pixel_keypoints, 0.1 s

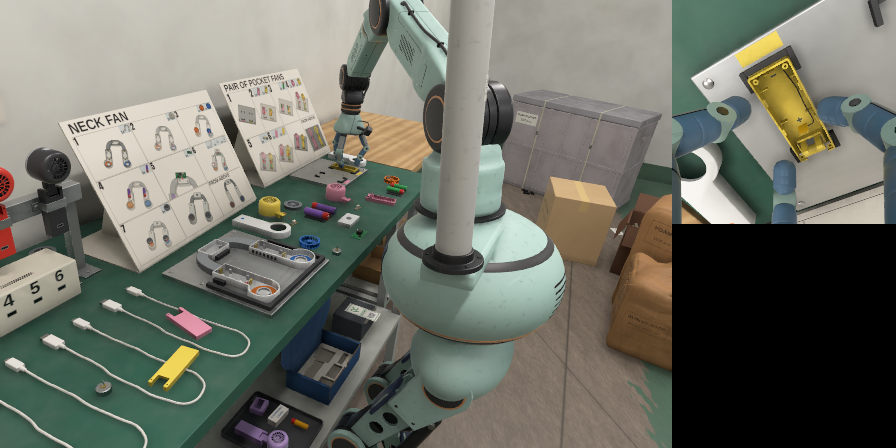R 32 -198 1503, -8 91 41, -99 -3 -13, 53, tips 0 -34 147, 29 17 147, -32 19 147. Base. Camera 1315, 8 -90 -44

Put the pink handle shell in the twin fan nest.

R513339493519397495499395495t500501500i500500500m503498499 B500500500
